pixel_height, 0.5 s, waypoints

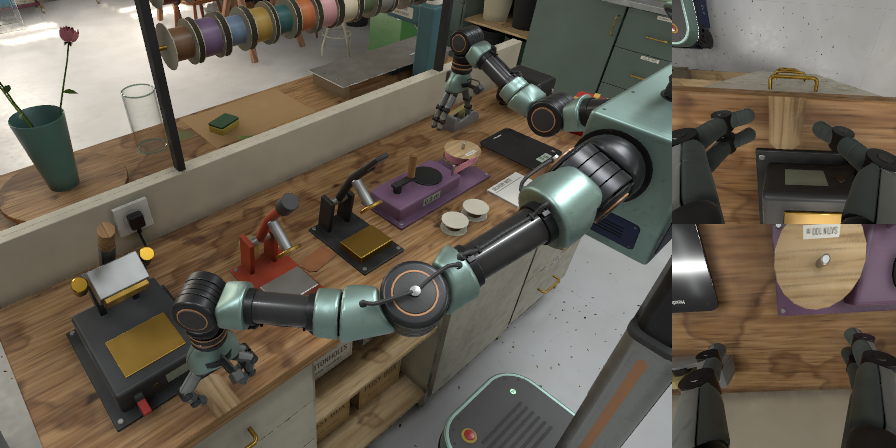R 369 701 1368, 0 100 0, -76 0 -65, 126, tips 0 -75 146, 12 74 147, -12 74 147. L -198 795 491, 0 100 0, -76 0 -65, 60, tips 0 39 137, 12 -38 138, -12 -38 138. Camera 843, 1 64 77, 100 -1 0

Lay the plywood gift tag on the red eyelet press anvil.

R452116142 L224402000t500500500i500500500m500500500
